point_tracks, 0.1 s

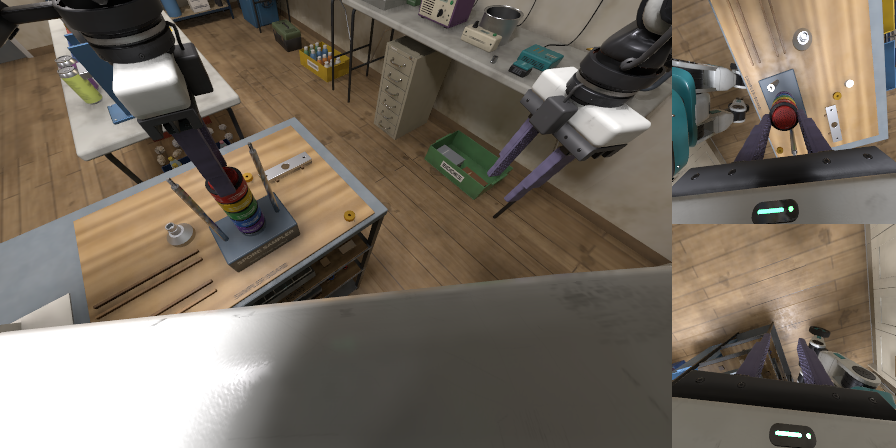R 317 -78 418, 0 50 87, 18 85 -49, 50. L -179 -78 347, 0 50 87, -44 -78 45, 50. Base. Head -6 60. Camera 486, 0 -50 -87
0: (560.7, 124.9, 0.314)
1: (494.6, 167.6, 0.435)
2: (515.5, 196.3, 0.401)
10: (170.0, 96.2, 0.243)
11: (214.7, 158.3, 0.363)
12: (224.0, 189.0, 0.331)
base: (0.000, 0.000, 0.000)
head: (-0.101, 1.051)

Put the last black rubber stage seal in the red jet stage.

10: (150.8, 72.1, 0.229)
11: (203.8, 144.9, 0.349)
12: (213.0, 175.6, 0.317)
